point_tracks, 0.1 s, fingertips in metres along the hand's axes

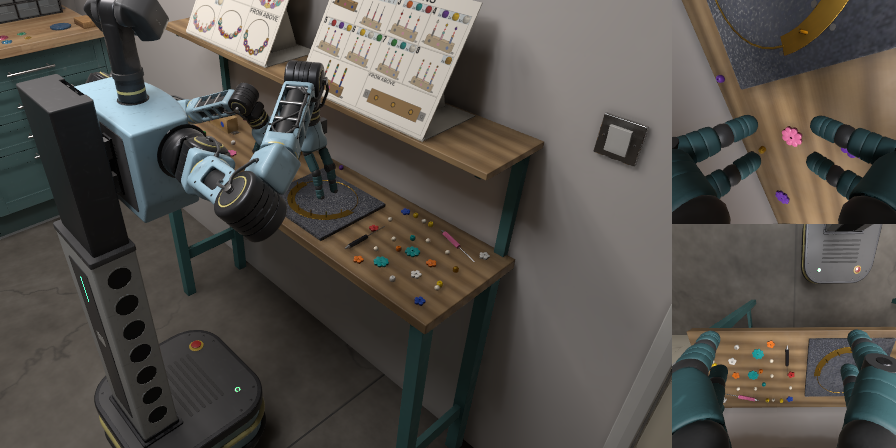R -63 -99 1227, -1 81 58, -67 -44 60, 112, tips 19 -66 131, 19 66 131, -19 66 131, -19 -66 131. L -157 -208 1699, 42 58 70, -81 59 0, 40, tips 19 28 112, 19 -28 112, -19 -28 112, -19 28 112. Base. Camera 1706, 1 -81 -58
0: (304.6, 125.7, 1.157)
1: (326.1, 189.1, 1.187)
2: (286.6, 165.1, 1.266)
3 thumb: (0.019, -0.066, 0.131)
4 index: (0.019, 0.066, 0.131)
5 middle: (-0.019, 0.066, 0.131)
6 ring: (-0.019, -0.066, 0.131)
10: (261.7, 124.6, 1.616)
11: (274.1, 158.9, 1.699)
12: (290.4, 147.2, 1.699)
13 thumb: (0.019, 0.028, 0.112)
14 index: (0.019, -0.028, 0.112)
15 middle: (-0.019, -0.028, 0.112)
16 ring: (-0.019, 0.028, 0.112)
base: (0.000, 0.000, 0.000)

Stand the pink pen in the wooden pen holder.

0: (304.6, 125.8, 1.156)
1: (326.1, 189.2, 1.187)
2: (286.6, 165.2, 1.266)
10: (261.7, 124.6, 1.615)
11: (274.0, 158.9, 1.698)
12: (290.3, 147.2, 1.699)
base: (0.003, -0.055, 0.000)
